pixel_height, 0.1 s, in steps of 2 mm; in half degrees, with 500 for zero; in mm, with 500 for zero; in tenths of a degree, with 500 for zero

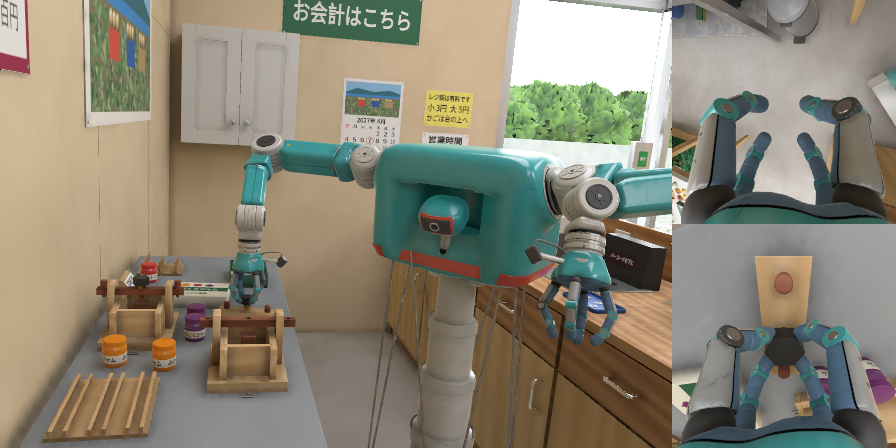R -204 482 1423, -1 100 0, -77 -1 -64, 28, tips 0 -20 122, 21 0 122, 0 21 123, -20 0 123. L 384 303 815, -15 91 -39, -83 9 54, 44, tips 0 29 123, 29 0 123, 0 -29 123, -29 0 123. Base. Camera 1332, 1 19 98, 100 -6 0

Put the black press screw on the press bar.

R247284442500500500485t500522486i467500479m500467478r533500477 L573333514500500500501i500500500m500500500r500500500 B500500500
